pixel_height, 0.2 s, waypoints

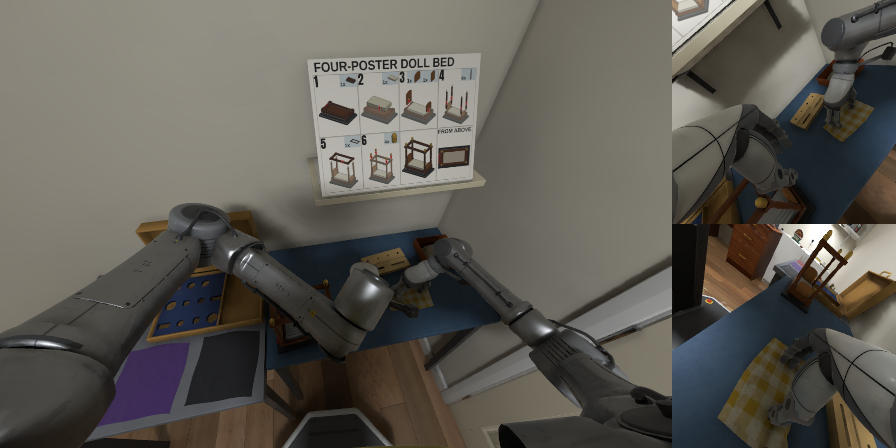R 271 768 408, 0 100 1, -99 0 -16, 69, tips 12 10 134, 26 96 135, 7 94 135, -11 44 71. L 77 551 285, 0 100 0, -13 0 -99, 32, tips 15 -27 134, 25 -75 135, 7 -75 135, -11 -43 72. Base. Head -4 45. Camera 784, 0 71 71, 100 0 0

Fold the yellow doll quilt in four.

R409293013500500499485t501512499i500494500m500495500r500500497 L365295232500500500501t500500500i500501500m500501500r500500500 B500500500
